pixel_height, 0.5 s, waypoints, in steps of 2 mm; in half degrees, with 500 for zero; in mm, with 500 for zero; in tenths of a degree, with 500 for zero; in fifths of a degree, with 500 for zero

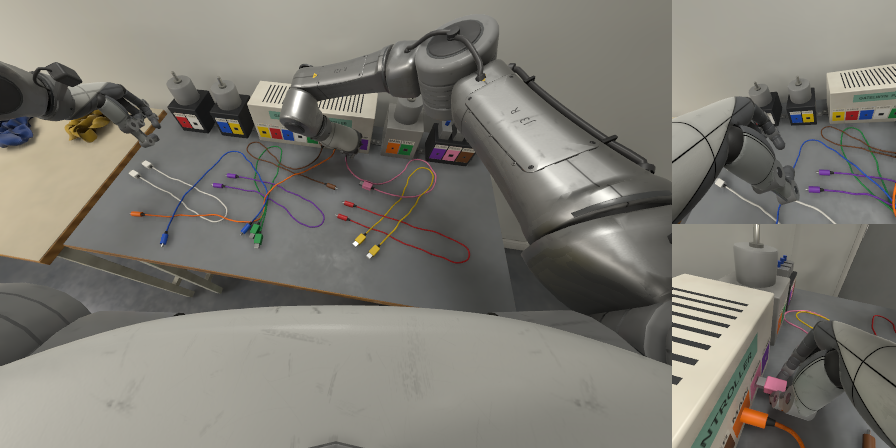R 43 524 550, 11 90 42, 97 0 -26, 7, tips 15 32 134, 17 60 134, 7 49 67, -12 47 59. L -394 345 409, 33 94 9, 26 0 -96, 13, tips 16 -30 122, 18 -72 123, 7 -47 80, -11 -43 71. Base. Head 0 62. Camera 1392, 0 88 47, 100 0 0

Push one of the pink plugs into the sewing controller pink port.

R348148433500500500493t502515496i502486494m500499500r500500500 L156132524500500500501t500500499i500500500m500500500r500500500 B500500500
